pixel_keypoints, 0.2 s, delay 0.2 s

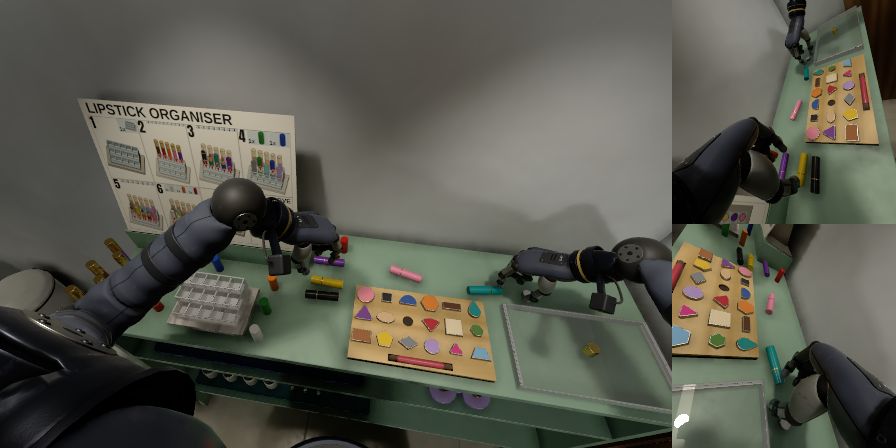R 388 145 666, -3 68 73, -75 -50 43, 21, tips 15 21 125, 15 72 126, 6 43 74, -10 40 66, -22 39 59. L -33 77 590, 0 66 75, -89 33 -30, 24, tips 15 -20 124, 15 -74 125, 6 -44 74, -10 -40 66, -22 -39 59. Base. Camera 642, 0 -66 -75

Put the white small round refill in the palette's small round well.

R721550531700602534684590525t500500500i500500500m500500500r500500500l500500500 L479497501471565499493551502t500500500i500500500m500500500r500500500l500500500 B500500500
